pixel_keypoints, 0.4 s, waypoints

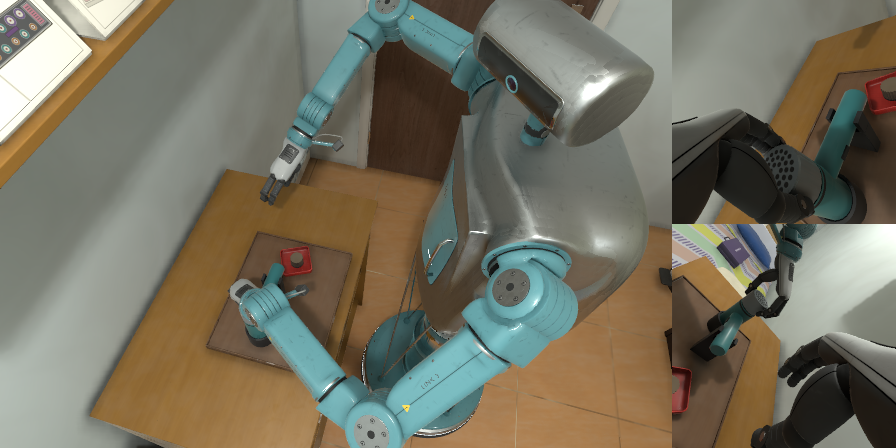R -146 -84 1093, -31 56 77, -48 60 -64, 63, tips 15 8 125, 21 86 126, 4 85 126. L -192 197 998, 0 58 82, 72 57 -40, 49, tips 16 -14 125, 21 -78 126, 4 -79 125. Base. Camera 1107, 0 -57 -82

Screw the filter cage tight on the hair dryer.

R452402500452435502432464498t500500500i500500500m500500500 L408591499416642498418610501t503457486i499530492m501517496 B500500500
